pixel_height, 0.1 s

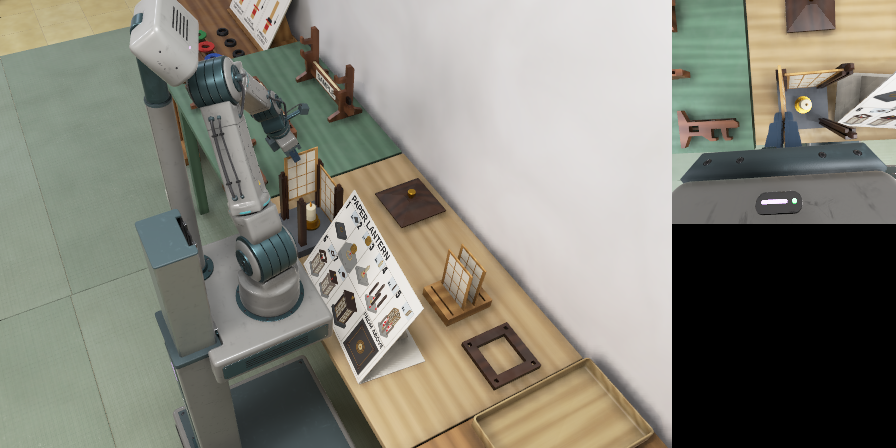R -87 1229 1375, 32 93 18, 49 0 -87, 3. Base. Camera 1498, 2 74 67, 100 -2 0

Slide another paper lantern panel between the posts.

R294165234500500500497 B500500500
